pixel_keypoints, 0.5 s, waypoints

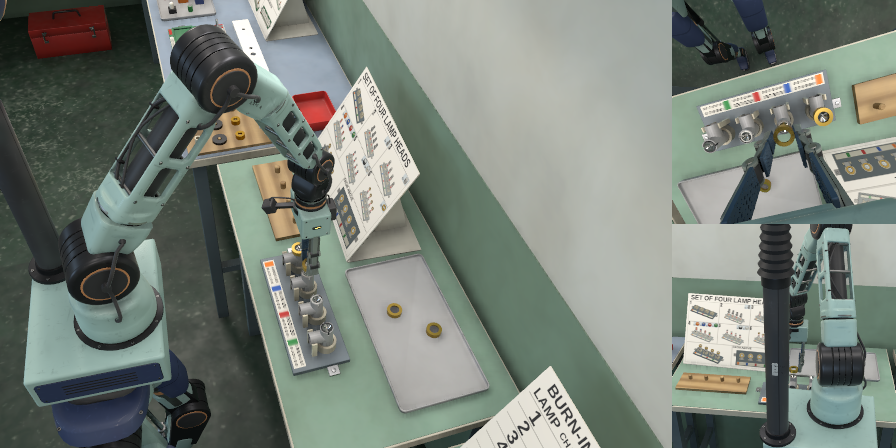R -57 78 1372, -4 68 73, -29 -71 65, 33. Base. Camera 1182, 4 -68 -73

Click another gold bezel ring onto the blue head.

R471502506473567508469546503
